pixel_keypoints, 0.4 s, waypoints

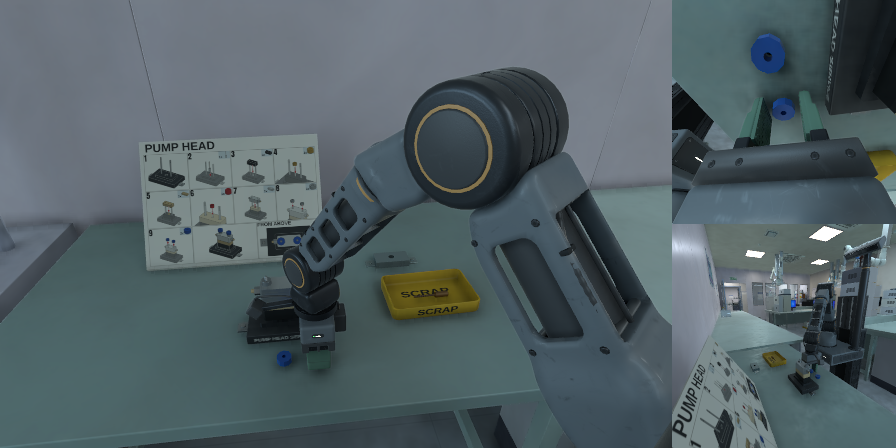R -31 223 675, 2 87 49, -10 -49 87, 37. Base. Camera 544, -2 -87 -49

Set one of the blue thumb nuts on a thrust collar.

R478611502481697526481683479 B500500500
